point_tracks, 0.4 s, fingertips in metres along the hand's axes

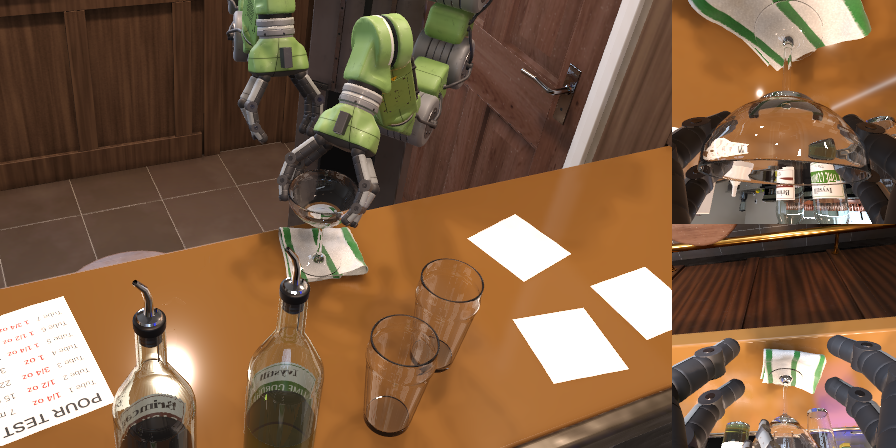R -87 -154 1283, 6 96 27, 93 -15 34, 66, tips 18 -41 147, 18 41 147, -18 41 147, -18 -41 147. L -23 -27 1136, -35 93 1, 90 35 -27, 78, tips 18 50 147, 18 -44 147, -18 -50 147, -18 50 147. Camera 1894, 11 -77 -63
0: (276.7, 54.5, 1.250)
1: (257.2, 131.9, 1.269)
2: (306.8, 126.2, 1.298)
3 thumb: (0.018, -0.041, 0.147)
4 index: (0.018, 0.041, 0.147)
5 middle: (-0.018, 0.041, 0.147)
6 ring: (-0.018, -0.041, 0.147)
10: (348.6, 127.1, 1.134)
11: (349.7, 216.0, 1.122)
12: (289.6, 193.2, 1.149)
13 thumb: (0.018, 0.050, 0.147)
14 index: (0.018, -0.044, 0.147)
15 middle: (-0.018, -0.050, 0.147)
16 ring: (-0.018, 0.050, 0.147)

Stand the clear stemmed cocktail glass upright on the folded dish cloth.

0: (277.0, 54.1, 1.251)
1: (257.5, 131.5, 1.269)
2: (306.9, 125.8, 1.298)
5 middle: (-0.018, 0.041, 0.146)
10: (348.1, 131.9, 1.139)
11: (344.4, 218.6, 1.130)
12: (293.9, 199.3, 1.152)
13 thumb: (0.018, 0.046, 0.147)
14 index: (0.018, -0.038, 0.147)
15 middle: (-0.018, -0.041, 0.147)
16 ring: (-0.018, 0.042, 0.147)
